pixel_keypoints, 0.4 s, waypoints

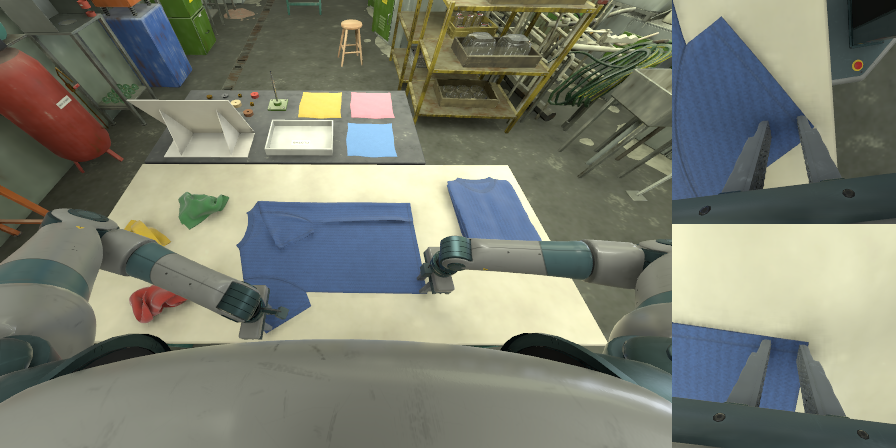R 297 208 771, 1 53 85, -1 85 -53, 33. L -213 305 711, -1 52 85, -1 85 -52, 34. Base. Head 0 58. Camera 1599, 0 -53 -85

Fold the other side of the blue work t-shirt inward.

R597570504583578500585597508 L422629507432651510434629502 B500500500
